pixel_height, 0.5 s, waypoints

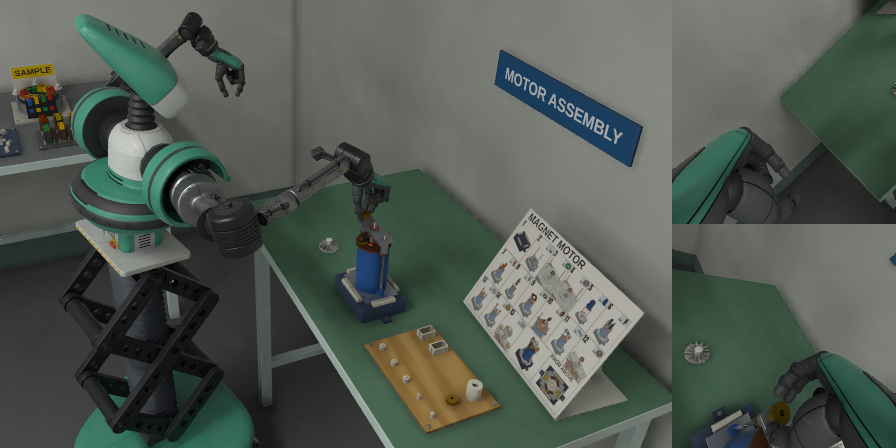R 103 924 1499, 0 100 0, 51 0 86, 28, tips 15 25 124, 24 68 125, 7 68 125, -10 40 66, -22 39 60. L -277 822 1970, -1 100 0, -97 -1 -26, 8, tips 15 -31 124, 15 -63 126, 7 -44 74, -10 -40 66, -22 -39 59. Base. Camera 1161, 2 54 84, 100 -3 0

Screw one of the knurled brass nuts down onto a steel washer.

R365210236499377500499t500500500i500499500m500500500r500500500l500500500 L231091338500500500499t500500500i500501499m500500500r500500500l500500499 B500500500
